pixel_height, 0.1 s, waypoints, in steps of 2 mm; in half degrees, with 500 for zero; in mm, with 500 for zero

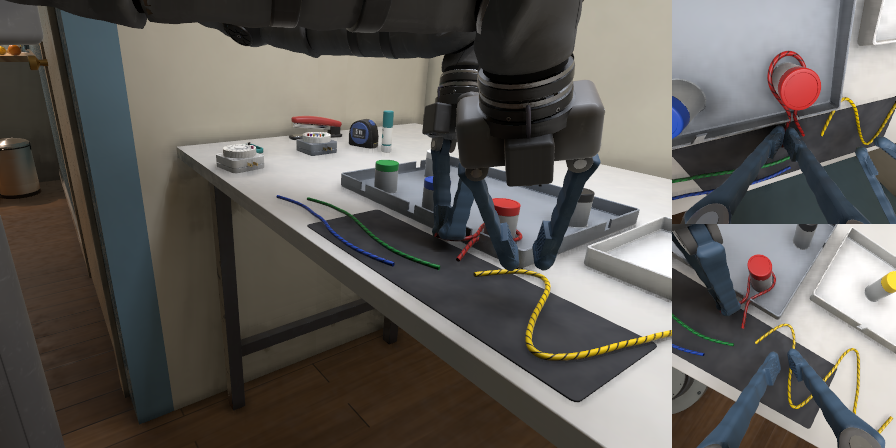R 188 183 393, 29 91 31, 93 -20 -30, 13. L 148 216 523, -7 95 -31, 28 -28 -92, 1. Camera 1042, 1 38 93, 100 -2 0

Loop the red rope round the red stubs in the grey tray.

R524249430500501501500 L447230411503503492499
